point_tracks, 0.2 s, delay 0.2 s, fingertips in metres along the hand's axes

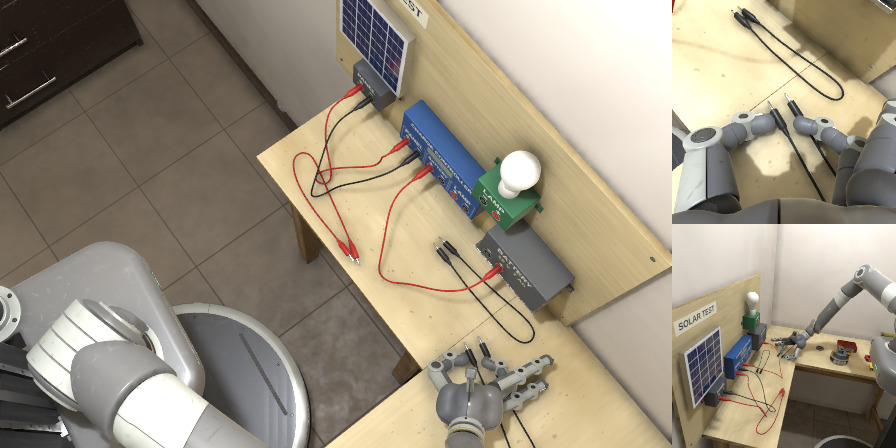R 259 250 1365, 24 -52 82, 97 12 -20, 22, tips 0 -23 158, 30 125 157, 0 22 160, -30 125 157. Base. Camera 1388, 0 -30 -95
0: (468.6, 403.8, 1.266)
1: (462.9, 355.4, 1.369)
2: (485.6, 359.0, 1.360)
3 thumb: (0.000, -0.023, 0.158)
4 index: (0.030, 0.125, 0.157)
5 middle: (0.000, 0.022, 0.160)
6 ring: (-0.030, 0.125, 0.157)
base: (0.000, 0.000, 0.000)

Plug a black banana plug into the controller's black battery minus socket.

0: (472.5, 404.2, 1.270)
1: (464.7, 355.9, 1.372)
2: (483.4, 357.3, 1.366)
3 thumb: (0.000, -0.019, 0.158)
5 middle: (0.000, 0.018, 0.160)
